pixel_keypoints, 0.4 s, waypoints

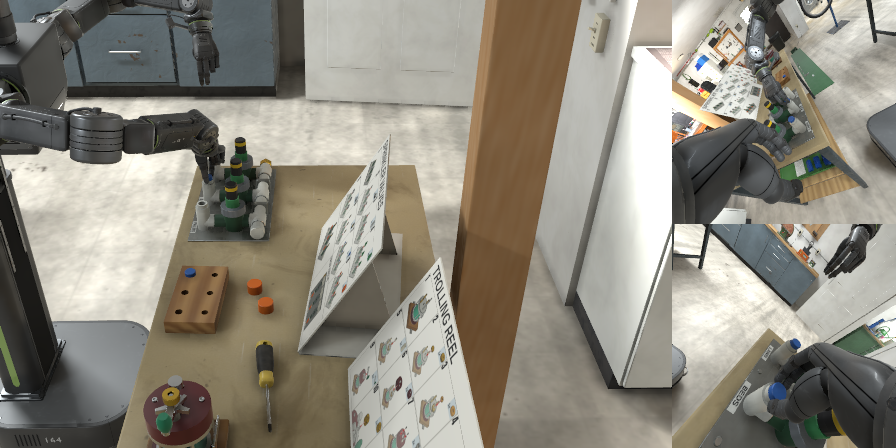R -316 -120 1787, -1 82 57, 3 -57 82, 20, tips 12 22 105, 20 54 105, 5 55 105, -8 36 47, -18 34 43. L -361 -398 1981, 0 83 56, -29 -54 79, 31, tips 13 -17 105, 20 -61 105, 6 -61 105, -9 -34 55, -18 -32 50. Base. Camera 995, 1 -83 -56

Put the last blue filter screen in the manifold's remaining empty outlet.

R366352490368428485373409495t501490500i500512500m500512500r500499504l500499503 L363218500t500500500i500501500m500500500r500500499l500500500 B500500500
